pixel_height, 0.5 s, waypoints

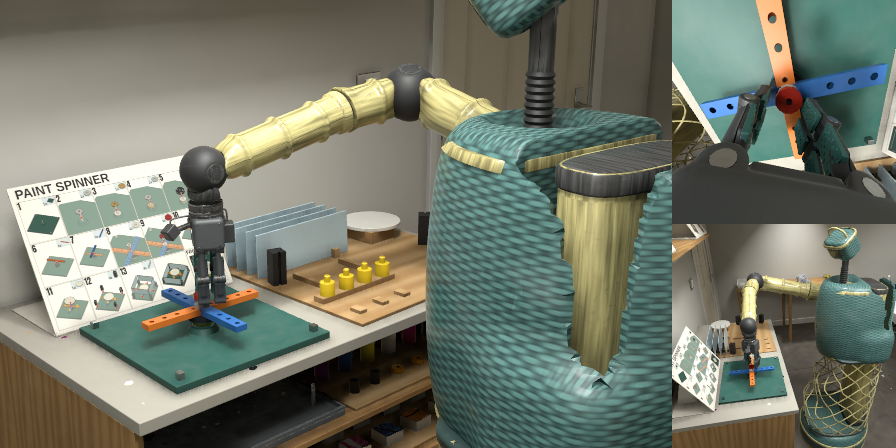R -241 635 1661, 0 100 0, -23 0 97, 43. Base. Camera 731, 0 29 96, 100 1 0

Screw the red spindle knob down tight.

R200289097500500500480 B500500500
